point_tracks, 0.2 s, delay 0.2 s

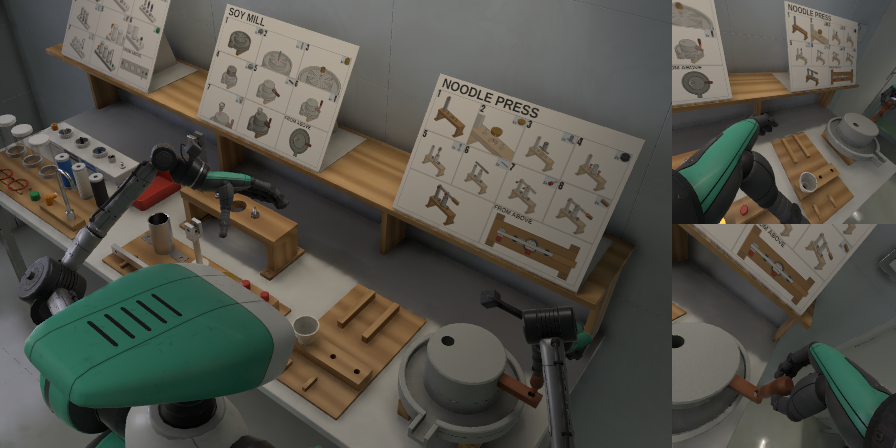R 357 236 1107, 0 77 64, 63 -50 60, 21, tips 15 26 125, 25 61 126, 7 63 126, -10 43 56, -22 42 51. L -163 -6 1318, 46 89 3, -75 41 -52, 96, tips 15 29 113, 21 -122 113, 4 -123 114, -12 -123 111, -29 -119 90. Base. Camera 1120, 0 -78 -63
0: (558.1, 312.9, 1.031)
1: (537.6, 368.2, 1.095)
2: (548.0, 353.3, 1.120)
3: (0.015, 0.026, 0.125)
4: (0.025, 0.061, 0.126)
5: (0.007, 0.063, 0.126)
6: (-0.010, 0.043, 0.056)
7: (-0.022, 0.042, 0.051)
10: (227.5, 168.0, 1.314)
11: (231.4, 232.0, 1.288)
12: (277.6, 208.8, 1.348)
13: (0.015, 0.029, 0.113)
14: (0.021, -0.122, 0.113)
15: (0.004, -0.123, 0.114)
16: (-0.012, -0.123, 0.111)
17: (-0.029, -0.119, 0.090)
base: (0.000, 0.000, 0.000)

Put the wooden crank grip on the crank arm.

0: (558.0, 312.5, 1.040)
1: (537.9, 365.9, 1.105)
2: (544.2, 356.9, 1.122)
3: (0.016, 0.035, 0.123)
4: (0.023, 0.055, 0.124)
5: (0.007, 0.060, 0.124)
6: (-0.010, 0.042, 0.056)
13: (0.014, 0.029, 0.113)
14: (0.021, -0.123, 0.113)
15: (0.003, -0.123, 0.114)
16: (-0.012, -0.123, 0.112)
